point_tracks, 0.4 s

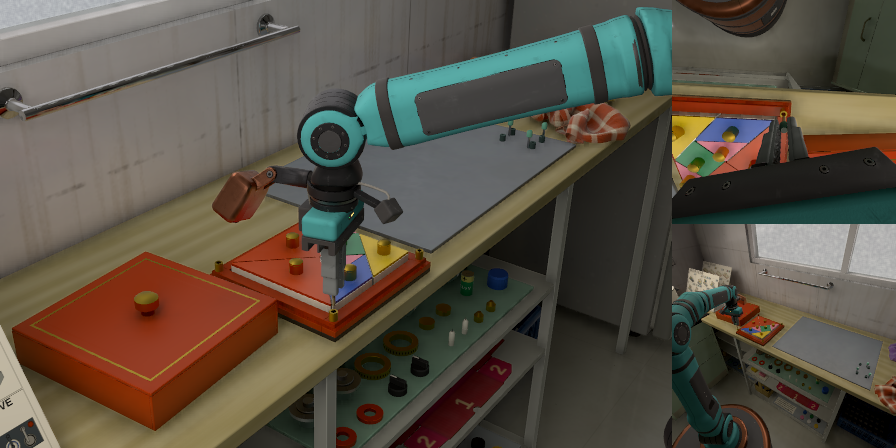R -3 80 1187, 0 89 45, -36 42 -83, 11. Base. Camera 1507, 1 -89 -46
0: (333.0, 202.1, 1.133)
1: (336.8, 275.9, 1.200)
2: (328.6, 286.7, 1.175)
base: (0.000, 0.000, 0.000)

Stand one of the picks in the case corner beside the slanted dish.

0: (332.9, 203.1, 1.134)
1: (335.2, 278.7, 1.197)
2: (329.8, 285.7, 1.180)
